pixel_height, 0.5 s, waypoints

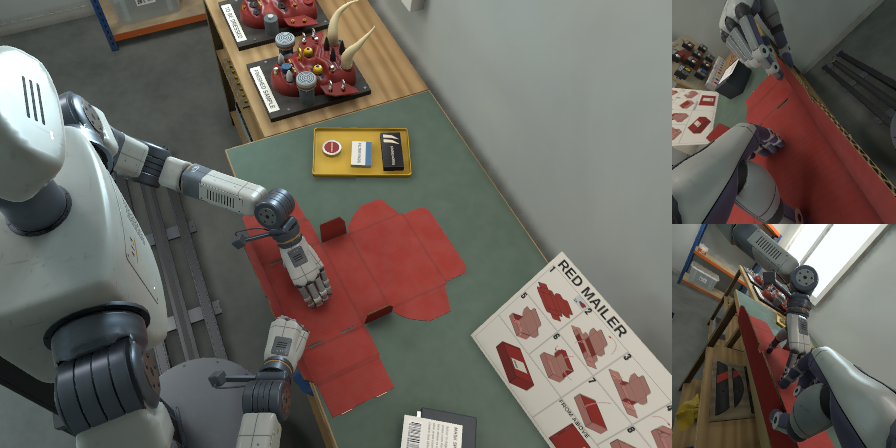R -106 1109 416, 6 93 37, 15 -37 91, 16, tips 12 25 124, 15 69 126, 6 44 74, -10 40 66, -21 39 59. L -73 1165 564, 12 99 5, -45 1 89, 88, tips 13 5 124, 20 -99 125, 4 -98 125, -12 -99 121, -28 -99 105. Camera 1181, 0 84 54, 100 0 0

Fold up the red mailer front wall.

R285336071500500500501t503499500i500500500m500500500r500500499l500500499 L302286007500501502497t502498501i501502500m500500500r500500500l500500500
